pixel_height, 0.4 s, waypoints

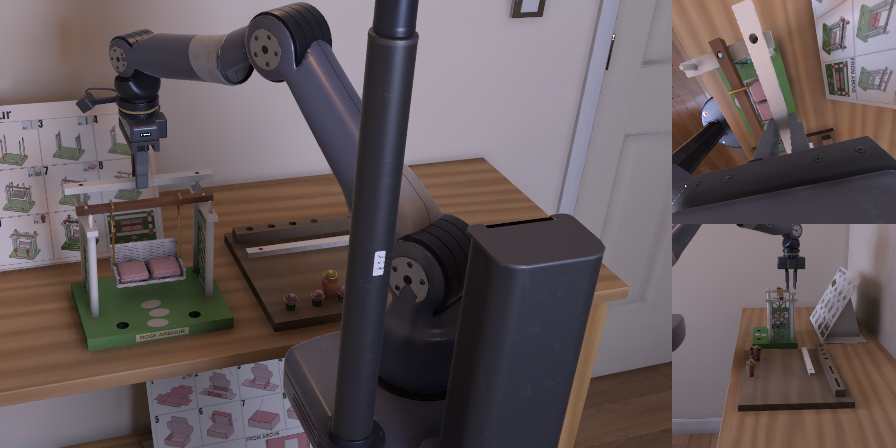R -277 793 1535, 1 100 0, -37 0 93, 17. Base. Camera 1021, 4 49 87, 100 -8 0

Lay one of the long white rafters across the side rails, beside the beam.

R139185213500500500495 B500500500
